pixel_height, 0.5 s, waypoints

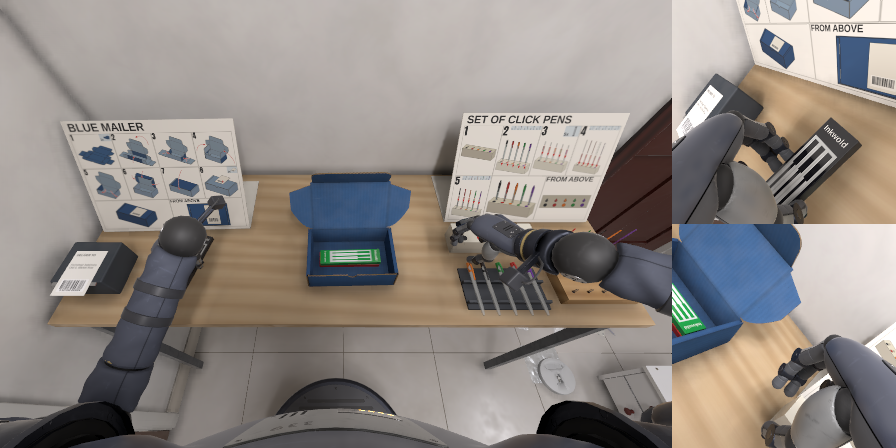R 284 529 312, -8 98 16, -44 -18 88, 32, tips 15 23 125, 23 70 126, 7 70 125, -10 40 66, -21 39 60. L -355 602 323, 0 100 0, 91 0 -41, 35, tips 15 -21 124, 24 -73 125, 6 -69 124, -10 -41 57, -22 -41 52. Base. Head 0 54. Camera 672, 0 81 58, 100 0 0

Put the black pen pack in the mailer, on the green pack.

R464248143500500500499t500500500i500500500m500500500r500500500l501500500 L228250107500541500486t503478494i499514497m500509497r499499499l500499499 B500500500
